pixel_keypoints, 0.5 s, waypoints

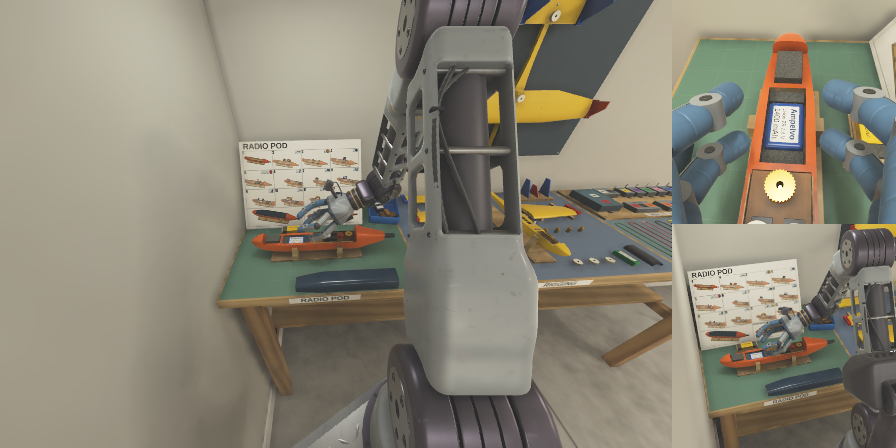R -90 5 658, -88 45 18, -15 -60 78, 49, tips 19 -33 147, 18 32 147, -18 33 147, -18 -33 147. Base. Head -30 38. Camera 1368, 0 -79 -61

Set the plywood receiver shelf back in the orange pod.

R476428531471493532451474529t500485500i500515500m500515500r500485500 B500500501 E501500
